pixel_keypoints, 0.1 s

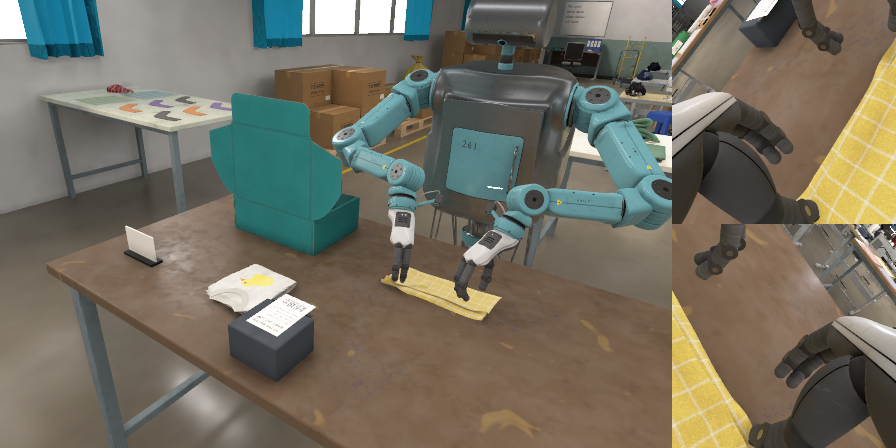R 152 107 1060, -4 92 40, -20 39 -90, 49, tips 15 15 124, 21 79 125, 4 79 126. L 300 142 993, -4 92 40, 83 -19 52, 50, tips 15 -15 124, 21 -80 126, 4 -79 125. Base. Camera 1395, 3 -91 -42

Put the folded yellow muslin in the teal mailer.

R571493501565551505568575498t500500500i500501500m500500500 L645516510649583507623594513t500500500i500500500m500500500 B500500500
